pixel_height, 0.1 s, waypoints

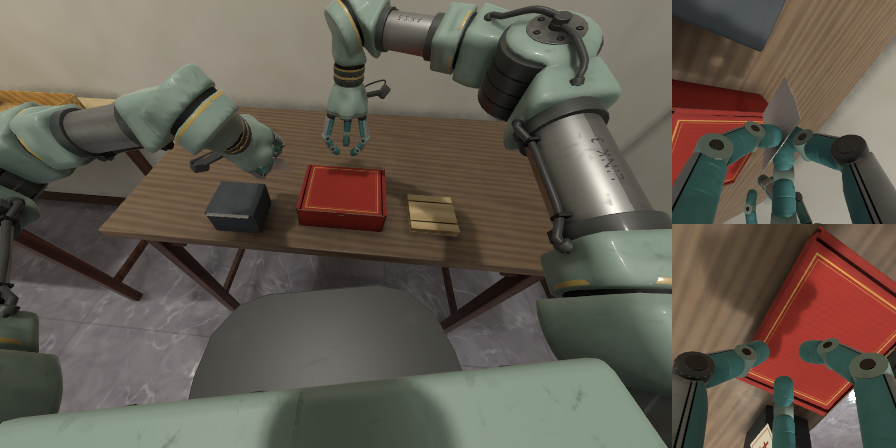R 27 342 500, 0 100 0, -9 0 -100, 30, tips 0 -23 147, 20 12 147, -20 11 147. L -144 310 418, 7 74 66, -82 -33 46, 0, tips 0 7 145, 8 -5 145, -6 -4 146. Base. Camera 491, 1 80 60, 100 -1 0

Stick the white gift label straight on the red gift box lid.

R347146150500499500499t500500500i500499500m500500500 L270155182500500500500t500496498i496502498m506504496 B500501500
